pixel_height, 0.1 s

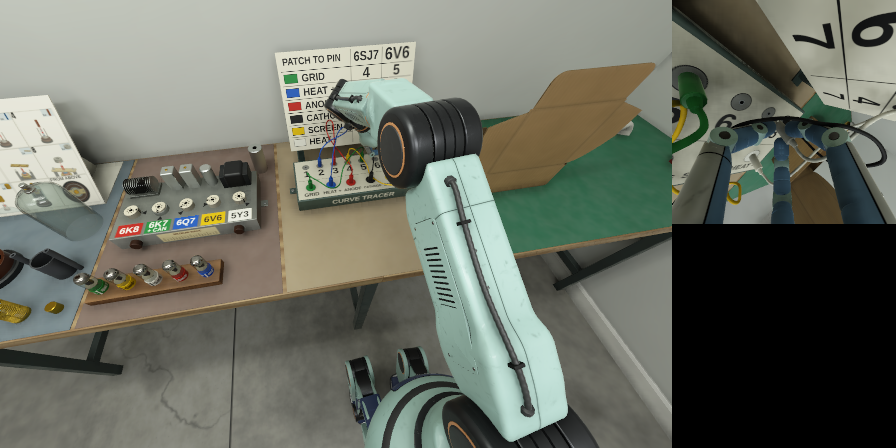R 168 530 652, 59 75 28, 69 -66 31, 13, tips 0 -19 147, 12 3 145, -12 3 145. Base. Head -10 56. Camera 621, 0 83 56, 100 0 0

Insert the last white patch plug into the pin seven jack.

R388147087499497497487t500500501i490499495m511499494 B500500500
